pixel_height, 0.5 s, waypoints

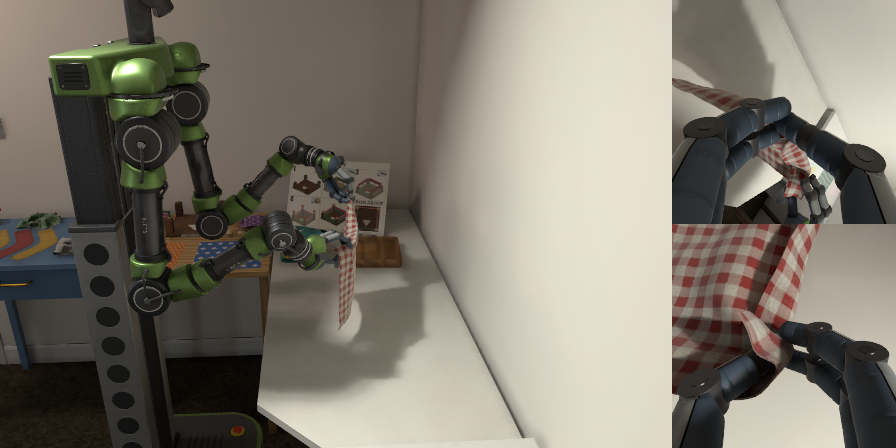R 23 619 1342, 73 16 66, 5 -98 17, 0, tips 0 -4 141, 12 5 144, -12 4 144. L 39 558 1564, 59 72 -35, 54 -68 -50, 0, tips 0 3 142, 12 -4 145, -12 -7 146. Base. Camera 914, 0 38 92, 100 0 0

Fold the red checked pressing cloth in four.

R345242309496485513500t500518489i500485492m500485492 L343204330492500502500t500494497i500505498m500508496 B500500500
